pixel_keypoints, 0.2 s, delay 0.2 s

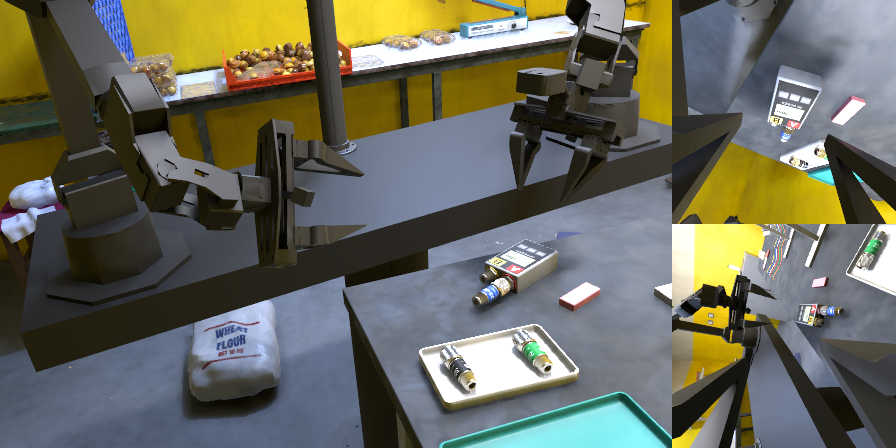R 18 -26 637, 88 5 48, 3 98 -17, 56. L 281 -50 782, -31 94 13, 60 30 -74, 66. Camera 1245, -10 -89 -45

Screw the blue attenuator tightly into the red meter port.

R414450501514414500517514500 L736314502733453502678430502
